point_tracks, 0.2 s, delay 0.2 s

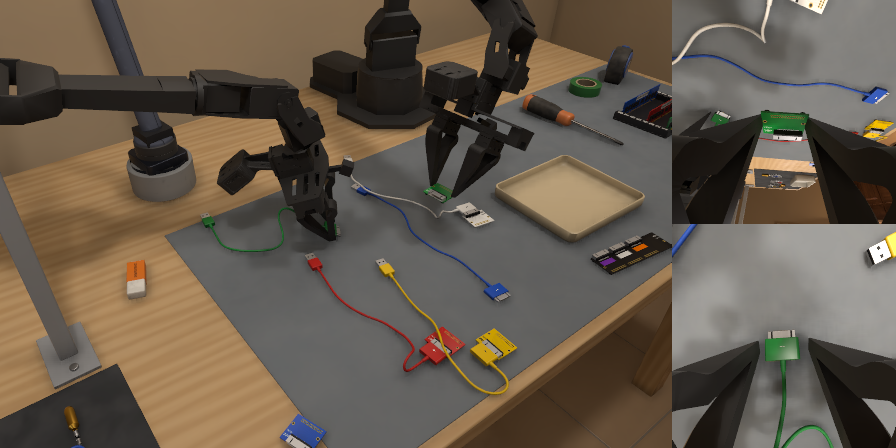R -12 2 794, 27 75 60, 3 62 -79, 39. L 144 -54 743, -37 89 26, 67 45 -59, 34. Camera 498, -1 -79 -61
0: (300.5, 154.4, 0.722)
1: (326.0, 212.2, 0.818)
2: (327.0, 238.0, 0.771)
10: (483.6, 95.5, 0.712)
11: (460.3, 190.6, 0.727)
12: (428.3, 174.1, 0.759)

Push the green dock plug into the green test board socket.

0: (300.5, 154.4, 0.722)
1: (326.0, 212.2, 0.818)
2: (327.0, 238.1, 0.771)
10: (469.0, 107.9, 0.718)
11: (431.9, 196.2, 0.744)
12: (413.6, 180.2, 0.775)
